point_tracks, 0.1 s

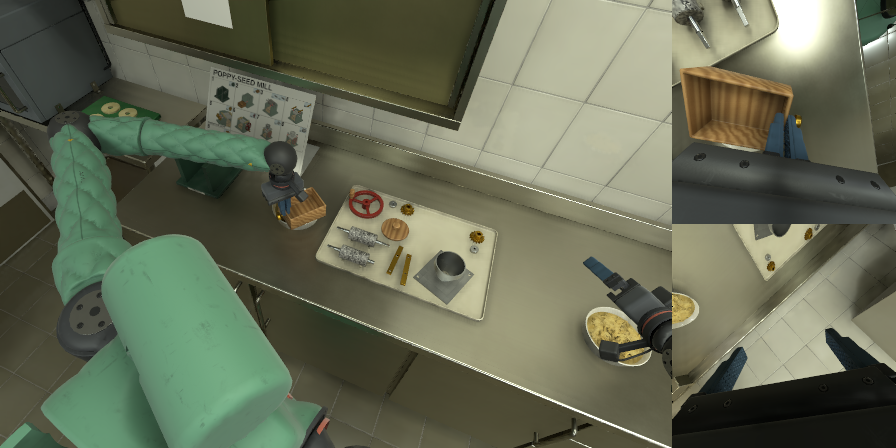R 515 111 689, 9 -37 93, -76 -63 -18, 110. L -154 -41 1120, -5 62 79, -86 38 -35, 4. Base. Camera 999, 5 -62 -79
0: (657.8, 322.2, 0.578)
1: (633.0, 303.4, 0.701)
2: (589.4, 261.2, 0.678)
10: (281.5, 181.5, 1.025)
11: (280.4, 210.8, 1.115)
12: (287.7, 207.9, 1.124)
base: (0.000, 0.000, 0.000)

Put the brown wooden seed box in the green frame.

0: (658.0, 322.2, 0.578)
1: (633.1, 303.5, 0.700)
2: (589.5, 261.3, 0.678)
10: (257.5, 181.6, 1.019)
11: (258.8, 211.1, 1.109)
12: (264.6, 208.3, 1.117)
